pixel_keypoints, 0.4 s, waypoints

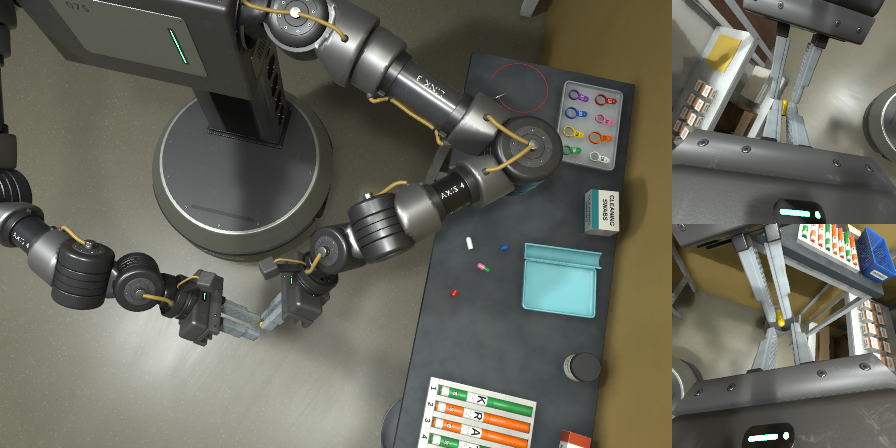R -143 173 1015, 76 41 50, 7 71 -70, 21. L -111 160 1007, -58 60 55, -8 -71 70, 9. Camera 1085, 0 -26 -97

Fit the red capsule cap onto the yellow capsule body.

R357614499419635500419665500 L473582500433632498433649502
